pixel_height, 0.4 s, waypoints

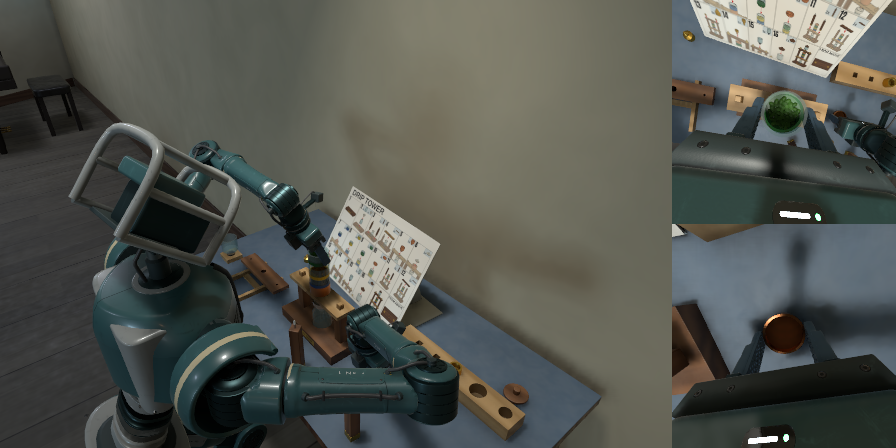R 72 902 761, 14 99 10, 60 0 -80, 55. L -63 661 951, 34 91 25, 59 0 -81, 55. Base. Camera 924, -1 51 86, 100 3 0

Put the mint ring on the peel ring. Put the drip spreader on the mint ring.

R373375022500500500490 L318258248500500500490 B500500500
